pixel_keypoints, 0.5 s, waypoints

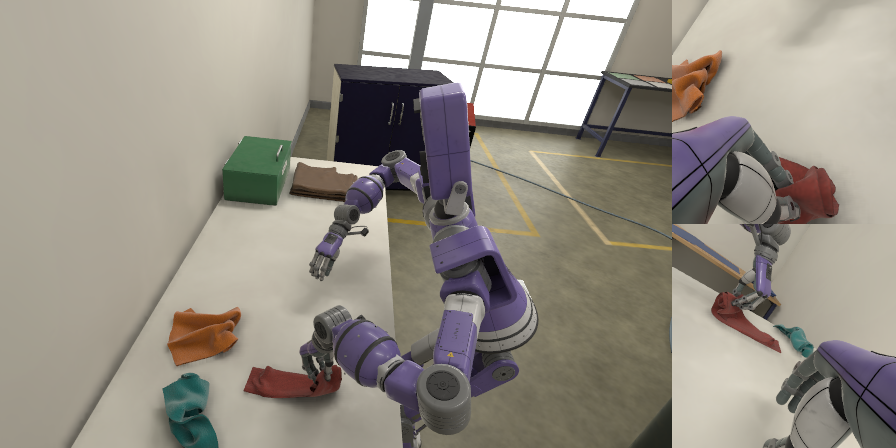R -40 168 1407, -25 94 25, -41 13 -90, 36, tips 15 21 124, 21 72 125, 4 72 125, -13 72 122. L -31 389 1096, 17 93 31, 66 12 -74, 3, tips 14 -35 125, 21 -52 126, 3 -54 124, -13 -49 122. Base. Camera 991, 9 -83 -54

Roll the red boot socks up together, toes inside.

R496524500492571503482578497t500500500i499500500m500500500 L466655519485714505481714500t506460480i498524488m501509496r501501500 B500500500
